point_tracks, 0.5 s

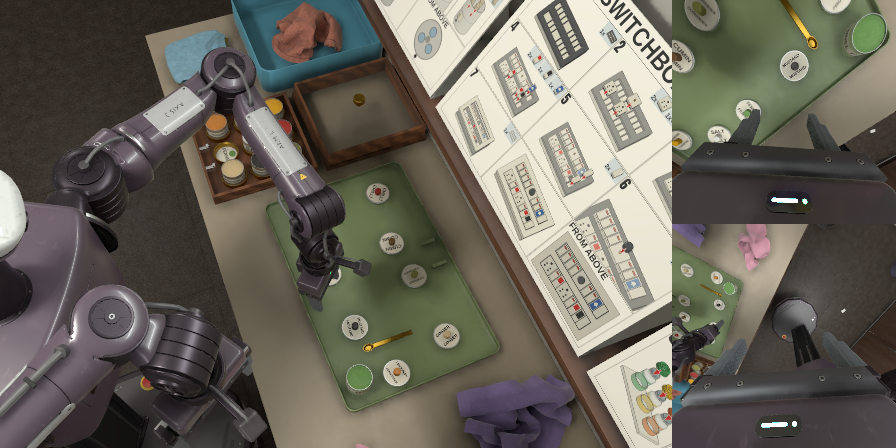R -156 230 827, -1 49 87, -58 71 -40, 110. L -21 134 1320, 8 52 85, -41 79 -45, 68. Base. Camera 1327, 1 -49 -87
0: (196.2, 376.8, 0.723)
1: (245.1, 362.9, 0.854)
2: (177.7, 446.5, 0.801)
10: (318.7, 261.2, 1.218)
11: (315.5, 307.4, 1.301)
12: (333.4, 271.1, 1.340)
base: (0.000, 0.000, 0.000)

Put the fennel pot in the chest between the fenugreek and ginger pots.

0: (196.1, 377.4, 0.722)
1: (245.0, 363.3, 0.853)
2: (177.6, 446.9, 0.801)
10: (350.0, 322.4, 1.167)
11: (340.1, 364.8, 1.251)
12: (358.2, 325.6, 1.291)
